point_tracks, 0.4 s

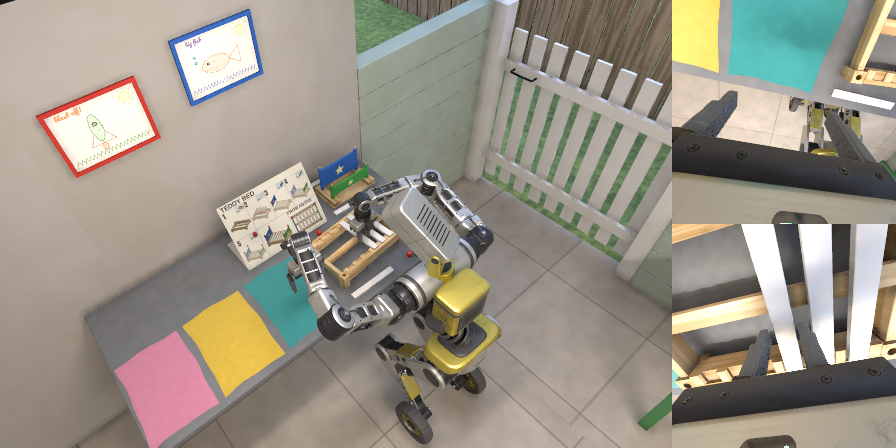R 117 51 1971, 8 66 75, 72 -56 42, 35. L -97 194 1655, 7 66 75, 78 -51 37, 110. Base. Camera 1606, -7 -66 -75
0: (361.9, 215.9, 1.881)
1: (358.4, 239.1, 1.959)
2: (367.5, 231.5, 1.982)
10: (302.9, 257.6, 1.565)
11: (321.9, 268.3, 1.679)
12: (292.1, 288.6, 1.631)
base: (0.000, 0.000, 0.000)

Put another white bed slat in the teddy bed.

0: (363.5, 214.7, 1.852)
1: (360.5, 238.6, 1.928)
2: (368.2, 230.0, 1.955)
10: (302.9, 257.5, 1.565)
11: (321.9, 268.2, 1.679)
12: (292.1, 288.6, 1.631)
